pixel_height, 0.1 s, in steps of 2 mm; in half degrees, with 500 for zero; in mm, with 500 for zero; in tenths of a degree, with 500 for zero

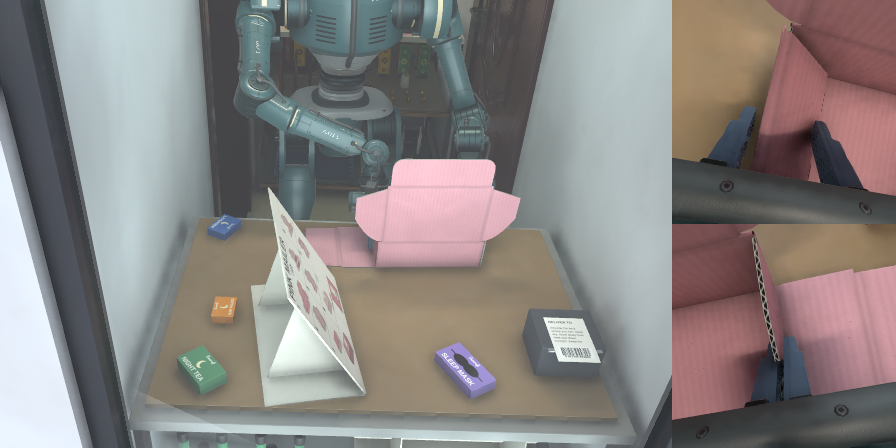R 125 938 1280, 3 87 -49, -100 -1 -9, 3. L 345 907 1302, 3 86 -50, -100 -1 -8, 53. Base. Camera 1769, 2 57 82, 100 -4 0

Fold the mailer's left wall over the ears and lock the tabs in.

R371250404499499501497 L468236422500500500485 B500500500
